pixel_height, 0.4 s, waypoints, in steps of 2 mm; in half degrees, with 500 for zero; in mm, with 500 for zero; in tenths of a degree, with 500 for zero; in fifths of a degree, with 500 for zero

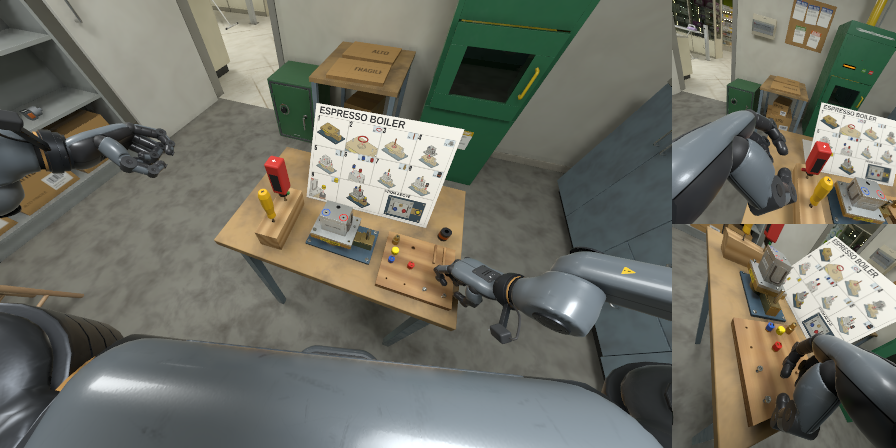R 279 543 175, -1 100 0, -43 0 90, 10, tips 17 28 108, 26 65 109, 6 44 75, -13 40 67. L -335 305 358, 77 64 3, 4 0 -100, 7, tips 17 -30 107, 25 -63 109, 6 -44 75, -13 -40 67. Base. Head 5 56. Camera 1437, 0 83 56, 100 0 0

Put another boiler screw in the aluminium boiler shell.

R443292425500499499501t500500499i500500499m500500500r500500500 L169160566500499500501t500500500i500500500m500500500r500500500 B500500500
